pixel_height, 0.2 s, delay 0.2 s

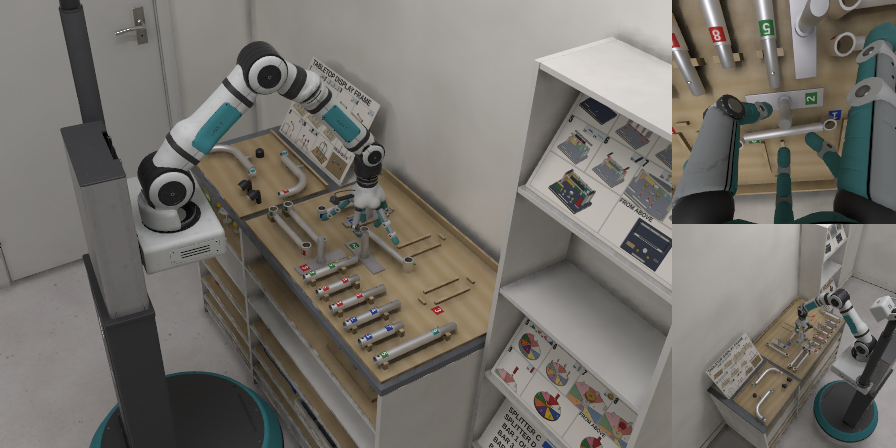R 94 1359 1780, -1 100 0, 48 1 88, 56, tips 0 -36 147, 111 -36 131, 21 30 147, -21 29 146, -113 -36 129. Base. Camera 1488, 0 60 80, 100 -1 0

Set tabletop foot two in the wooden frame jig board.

R364234097500500500484t500509500i501500499m495493500r505493500l501501500 B500500500
